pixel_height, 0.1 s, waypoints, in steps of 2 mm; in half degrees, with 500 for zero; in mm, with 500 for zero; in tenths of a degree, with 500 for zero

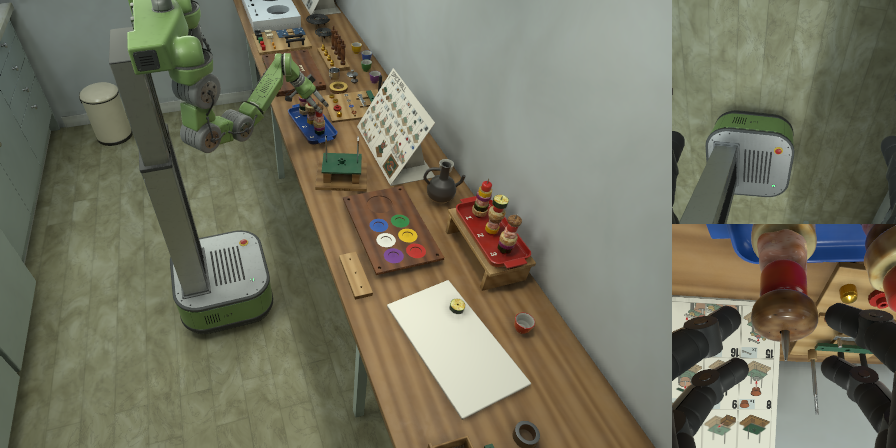R -67 1127 1825, 52 82 24, -42 0 91, 49, tips 18 -33 147, 18 33 147, -18 32 147, -18 -32 147. L -697 1133 2325, 0 100 0, 93 0 38, 126, tips 18 74 147, 18 -74 147, -18 -74 147, -18 74 147. Base. Camera 2141, 0 71 70, 100 0 0

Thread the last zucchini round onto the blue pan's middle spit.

R314094533500500500506t500497500i500503500m500503500r500497500 L192048504500500500500 B500500500
